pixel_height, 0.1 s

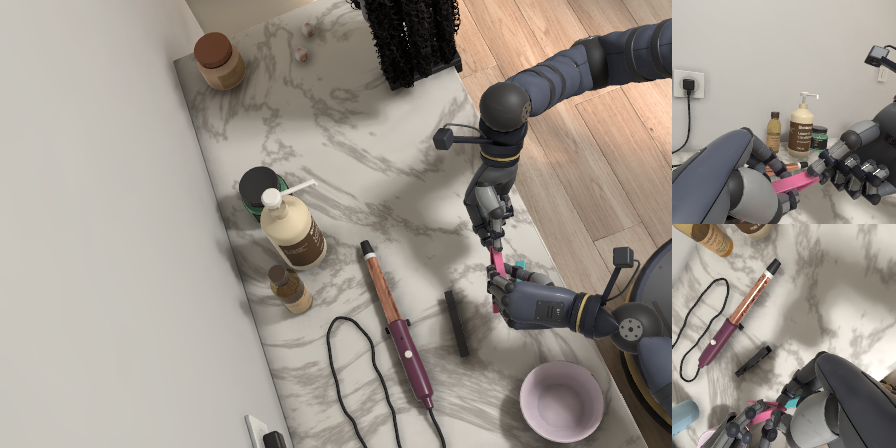R 3 1216 480, 17 38 -91, -48 84 27, 0, tips 16 39 122, 16 56 123, 7 44 68, -10 40 60, -21 39 54. L 7 1229 441, -48 56 68, 86 45 23, 2, tips 16 -34 124, 16 -57 125, 6 -45 67, -10 -42 59, -22 -41 54. Camera 1338, -19 90 40, 98 20 0

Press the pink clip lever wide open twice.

R492244121497499500500t504530483i507469481m500500498r500500498l500500498 L498270109500500500499t500496499i501505499m500500500r500500500l501500499
